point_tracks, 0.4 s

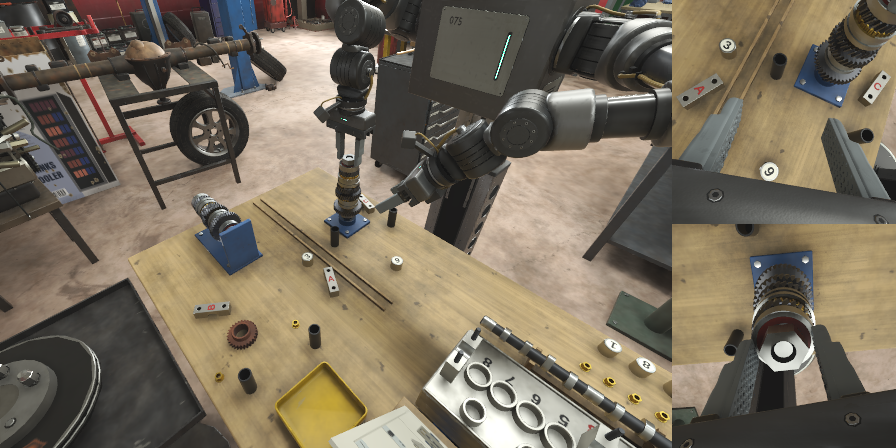R 34 -170 783, -1 75 67, -78 -42 46, 43. L 117 -56 670, -55 32 77, 55 -56 63, 64. Base. Camera 618, 0 -75 -67
0: (350.0, 109.5, 0.703)
1: (358.4, 160.3, 0.769)
2: (338.4, 152.3, 0.798)
10: (432.7, 172.7, 0.577)
11: (396.9, 188.1, 0.696)
12: (380.0, 207.6, 0.643)
base: (0.000, 0.000, 0.000)

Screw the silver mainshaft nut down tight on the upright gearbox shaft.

0: (350.4, 109.4, 0.703)
1: (360.3, 154.5, 0.790)
2: (336.6, 157.9, 0.776)
10: (432.8, 172.7, 0.577)
11: (397.0, 188.1, 0.696)
12: (380.1, 207.6, 0.643)
